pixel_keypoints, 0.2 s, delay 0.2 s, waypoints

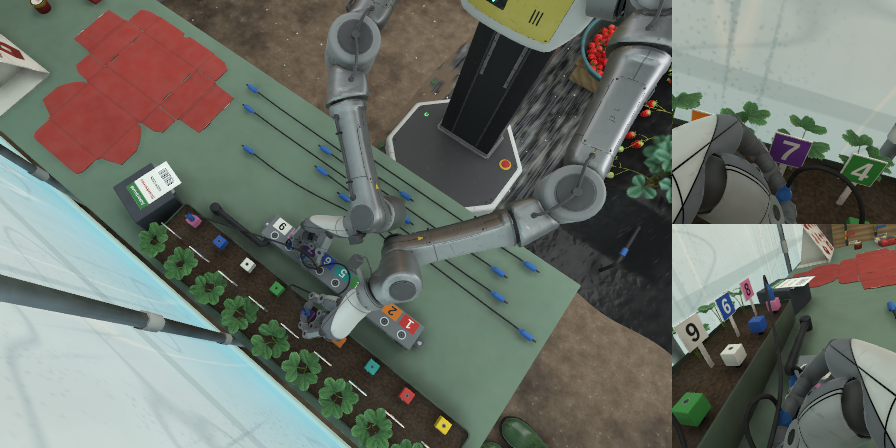R -76 82 977, -42 79 45, -78 -57 27, 0, tips 18 41 122, 19 64 122, 7 49 68, -11 46 60. L -66 185 893, -70 -3 71, 32 -91 27, 0, tips 18 -41 121, 19 -65 122, 7 -49 67, -11 -47 60. Base. Camera 1817, -3 -32 -95

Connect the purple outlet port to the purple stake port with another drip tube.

R486488494469554494462546495t505535480i507467477m500500500r500500500 L508645499470622499467635499t504466481i507533478m500500500r500500499 B500500500
